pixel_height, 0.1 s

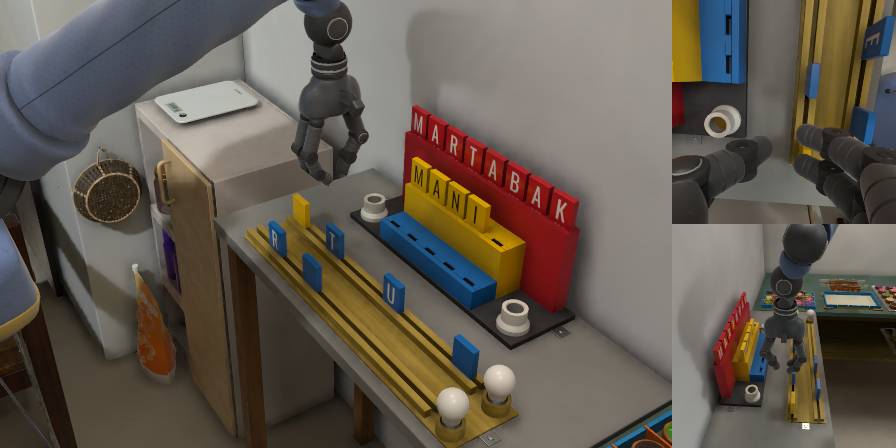R -8 692 1251, 2 100 1, -84 2 -54, 19, tips 0 -22 177, 15 20 178, -15 20 178. Camera 841, 0 54 84, 100 0 0

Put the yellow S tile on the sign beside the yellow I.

R310173124499500503499t500499500i500500500m500500500
